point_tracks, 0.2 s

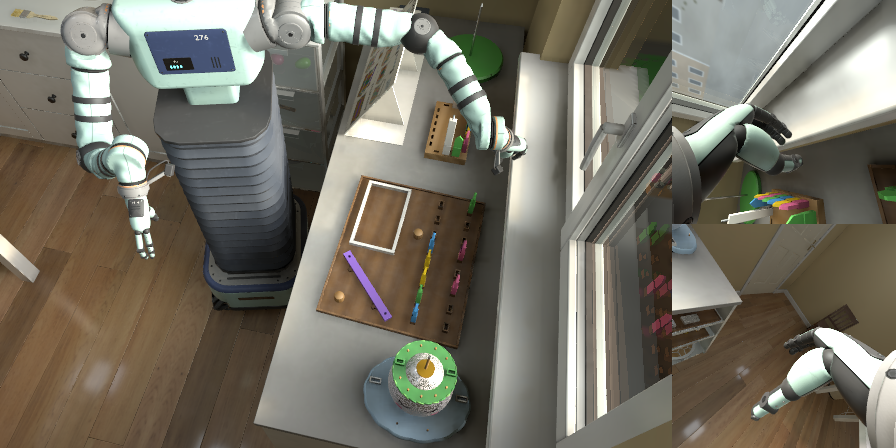R -425 28 1299, 3 52 85, 3 85 -52, 81, tips 13 -10 103, 18 89 104, 3 90 105. L 454 -175 1485, -1 32 95, -94 31 -11, 27, tips 12 -20 104, 18 -59 105, 3 -59 105. Base. Camera 1405, -3 -52 -85
0: (134.4, 207.1, 1.196)
1: (154.4, 216.8, 1.325)
2: (148.5, 254.4, 1.273)
3: (0.013, -0.010, 0.103)
4: (0.018, 0.089, 0.104)
5: (0.003, 0.090, 0.105)
10: (521.0, 135.9, 1.371)
11: (498.3, 159.5, 1.483)
12: (514.3, 154.3, 1.488)
13: (0.012, -0.020, 0.104)
14: (0.018, -0.059, 0.105)
15: (0.003, -0.059, 0.105)
base: (0.000, 0.000, 0.000)

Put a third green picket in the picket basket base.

0: (134.3, 207.1, 1.196)
1: (154.3, 216.8, 1.325)
2: (148.5, 254.4, 1.273)
10: (515.9, 144.2, 1.357)
11: (493.8, 165.9, 1.471)
12: (511.4, 162.9, 1.472)
13: (0.013, -0.019, 0.104)
